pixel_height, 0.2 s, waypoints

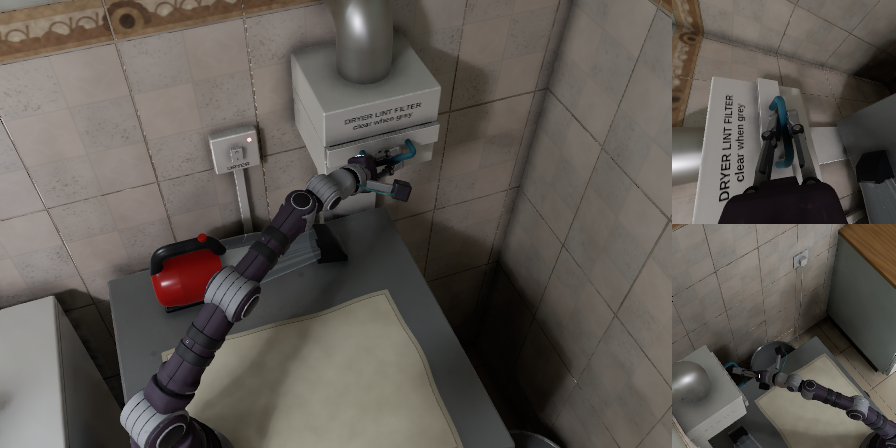R 86 718 764, 58 36 73, 20 81 -55, 9. Camera 1044, -1 75 66, 100 1 0

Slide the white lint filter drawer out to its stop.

R396165325500500500491
